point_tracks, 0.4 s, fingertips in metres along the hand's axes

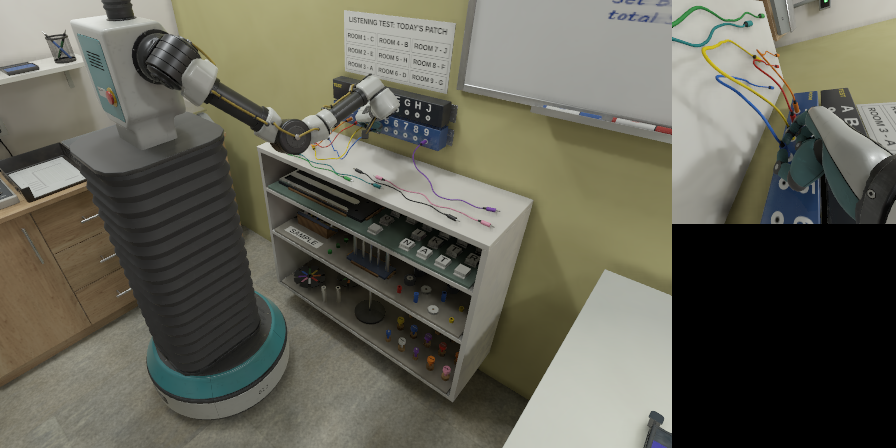R 129 -331 1469, 36 31 88, -77 -44 47, 2, tips 18 34 107, 19 56 108, 7 45 63, -10 43 56, -22 42 50. Base. Camera 1549, -3 -81 -58
0: (361.3, 110.4, 1.363)
1: (374.1, 130.1, 1.464)
2: (369.2, 128.0, 1.474)
3 thumb: (0.018, 0.034, 0.107)
4 index: (0.019, 0.056, 0.108)
5 middle: (0.007, 0.045, 0.063)
6 ring: (-0.010, 0.043, 0.056)
7 little: (-0.022, 0.042, 0.050)
base: (0.000, 0.000, 0.000)

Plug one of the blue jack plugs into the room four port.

0: (362.6, 109.6, 1.366)
1: (375.2, 129.0, 1.467)
2: (370.7, 127.1, 1.477)
3 thumb: (0.021, 0.059, 0.090)
4 index: (0.024, 0.034, 0.091)
6 ring: (-0.010, 0.043, 0.055)
